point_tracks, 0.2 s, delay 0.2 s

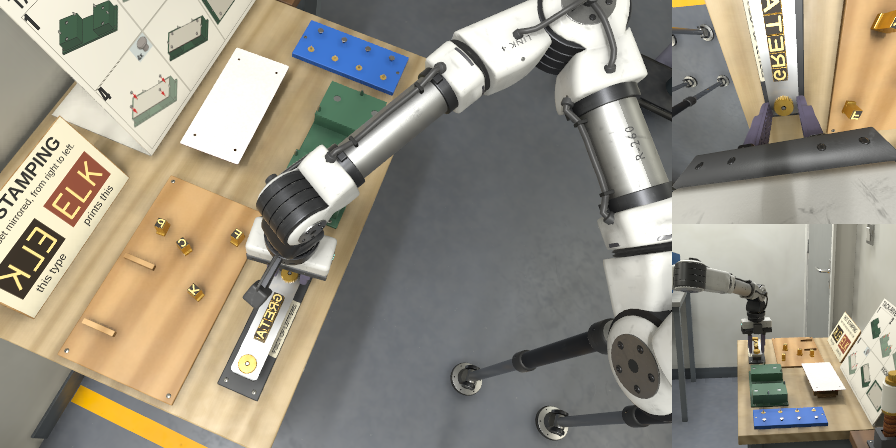R -69 72 757, -10 40 91, -96 -27 1, 35. Base. Camera 771, 10 -40 -91
0: (290.9, 241.5, 0.648)
1: (306.6, 275.8, 0.757)
2: (271.3, 265.7, 0.757)
base: (0.000, 0.000, 0.000)

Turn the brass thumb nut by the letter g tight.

0: (297.3, 223.4, 0.608)
1: (310.1, 260.9, 0.718)
2: (272.9, 249.8, 0.717)
